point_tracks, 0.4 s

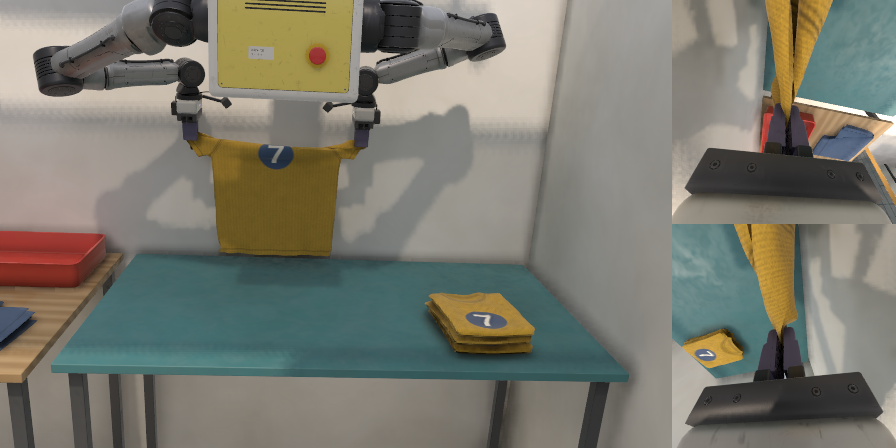R 72 -234 1733, -5 93 37, -5 -37 93, 5. L -408 -249 1703, -5 93 37, 4 37 -93, 4. Base. Camera 668, 5 -96 -29
0: (363.1, 98.9, 1.688)
1: (360.5, 142.2, 1.721)
2: (359.8, 140.0, 1.745)
10: (188.2, 91.2, 1.658)
11: (189.0, 135.3, 1.692)
12: (190.5, 133.3, 1.714)
base: (0.000, 0.000, 0.000)

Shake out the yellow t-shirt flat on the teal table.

0: (363.1, 99.0, 1.688)
1: (360.5, 142.0, 1.724)
2: (359.8, 140.3, 1.742)
10: (188.2, 91.3, 1.658)
11: (189.0, 135.2, 1.694)
12: (190.4, 133.5, 1.713)
